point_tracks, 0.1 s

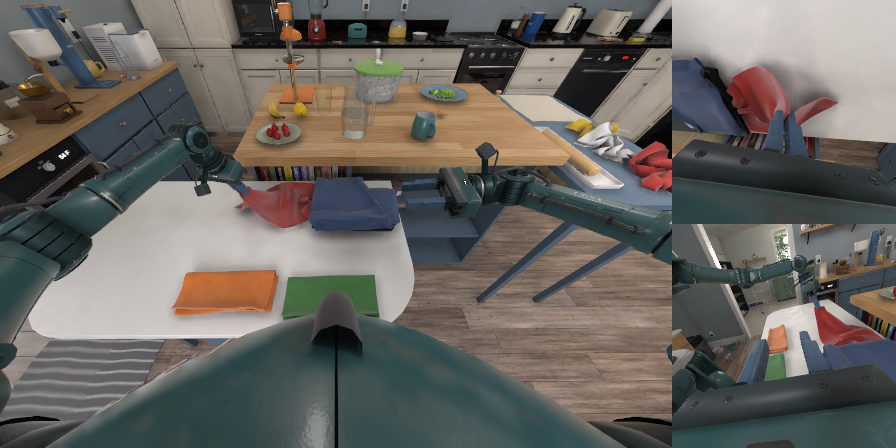R 158 -62 480, -99 7 8, 0 -76 65, 44. L -280 -99 675, 20 42 89, -94 -18 30, 4. Base. Head 0 49. Camera 1401, 0 -66 -75
0: (466.9, 189.8, 0.471)
1: (412.0, 204.6, 0.459)
2: (405.7, 184.5, 0.501)
10: (215.4, 164.2, 0.569)
11: (239.0, 189.5, 0.679)
12: (245.5, 190.6, 0.671)
base: (0.000, 0.000, 0.000)
head: (0.001, 0.852)

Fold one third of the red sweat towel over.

0: (466.9, 189.8, 0.471)
1: (412.0, 204.6, 0.460)
2: (405.7, 184.5, 0.501)
10: (207.0, 155.0, 0.537)
11: (235.2, 182.8, 0.646)
12: (240.3, 184.2, 0.639)
